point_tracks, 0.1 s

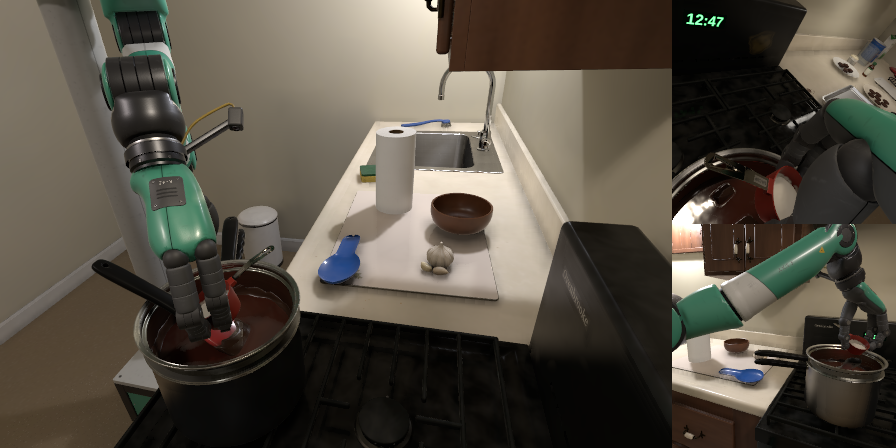R -148 94 466, 10 86 49, 28 45 -85, 48, tips 22 22 153, 30 90 155, 6 91 154. Camera 1445, -5 -88 -48
0: (183.6, 214.3, 0.407)
1: (212.9, 284.4, 0.495)
2: (213.7, 319.6, 0.437)
3: (0.022, 0.022, 0.153)
4: (0.030, 0.090, 0.155)
5: (0.006, 0.091, 0.154)

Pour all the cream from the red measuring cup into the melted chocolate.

0: (164.9, 220.1, 0.404)
1: (211.1, 289.1, 0.488)
2: (211.5, 316.4, 0.443)
3: (0.022, 0.034, 0.151)
4: (0.030, 0.083, 0.153)
5: (0.006, 0.086, 0.153)
